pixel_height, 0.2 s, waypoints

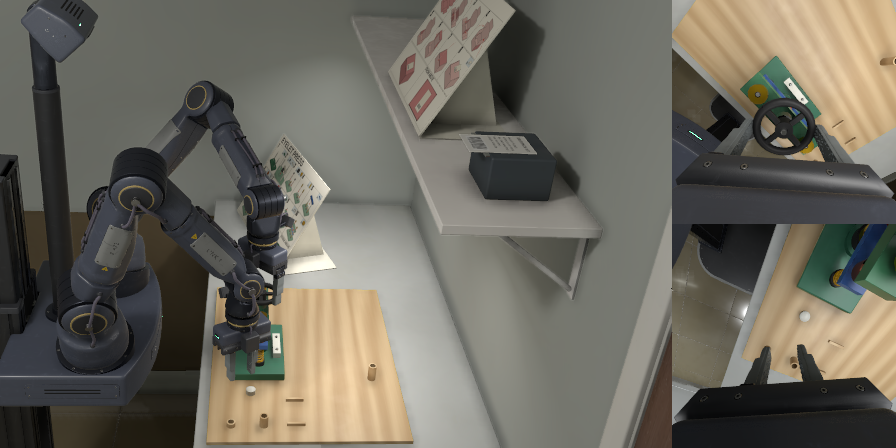R -116 1079 1367, 0 100 0, 82 0 57, 37. L -93 1002 1559, 0 100 0, 77 0 -64, 88. Base. Camera 1190, 4 47 88, 100 -8 0

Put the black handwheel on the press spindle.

R240369112500500500500 L260291185500500500490 B501500500
